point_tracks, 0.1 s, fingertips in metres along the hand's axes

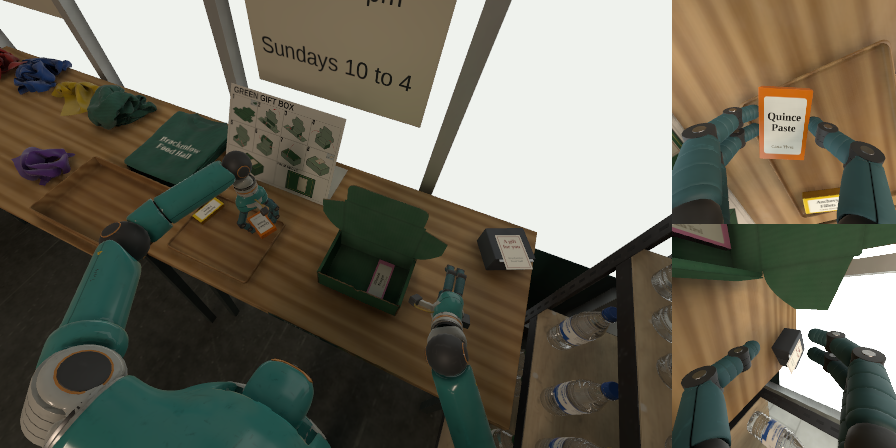R 272 146 790, 31 -38 87, 21 -87 -45, 53, tips 0 -36 145, 12 35 147, -12 34 146. L -226 -2 990, 8 61 79, -79 53 -33, 50, tips 0 34 145, 12 -33 146, -12 -33 146. Base. Camera 904, 2 -56 -83
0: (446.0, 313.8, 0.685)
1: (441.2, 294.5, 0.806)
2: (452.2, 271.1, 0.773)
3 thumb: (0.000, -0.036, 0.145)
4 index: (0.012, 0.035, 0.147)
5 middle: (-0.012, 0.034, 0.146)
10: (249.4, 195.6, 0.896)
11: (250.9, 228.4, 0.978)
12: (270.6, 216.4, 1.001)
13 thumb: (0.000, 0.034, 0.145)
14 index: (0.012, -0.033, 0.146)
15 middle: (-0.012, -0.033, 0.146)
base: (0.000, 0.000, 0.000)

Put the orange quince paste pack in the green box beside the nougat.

0: (445.9, 313.9, 0.686)
1: (441.0, 294.7, 0.807)
2: (452.1, 271.1, 0.774)
4 index: (0.012, 0.035, 0.146)
10: (252.9, 196.9, 0.865)
11: (260.6, 229.4, 0.951)
12: (273.4, 216.5, 0.972)
13 thumb: (0.000, 0.026, 0.144)
14 index: (0.012, -0.026, 0.145)
15 middle: (-0.012, -0.026, 0.145)
